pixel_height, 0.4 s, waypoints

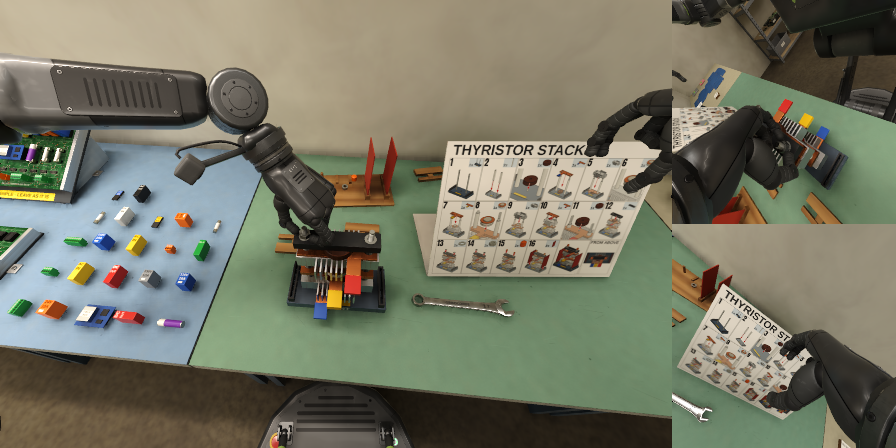R 403 247 303, 0 100 0, 0 0 100, 62, tips 15 8 124, 23 85 125, 6 85 126, -10 41 66, -21 39 59. L -50 367 260, -1 100 0, -84 -1 54, 12, tips 20 -28 107, 18 -64 107, 7 -45 62, -9 -42 56, -21 -41 51. Base. Head 0 48. Camera 564, 0 79 62, 100 0 0

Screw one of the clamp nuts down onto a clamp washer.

R615164317500500500501t500500500r500500499l500500499 L305237196502406498491t498494500i501502501m500502512r499502510l500502509 B500500500 E501500
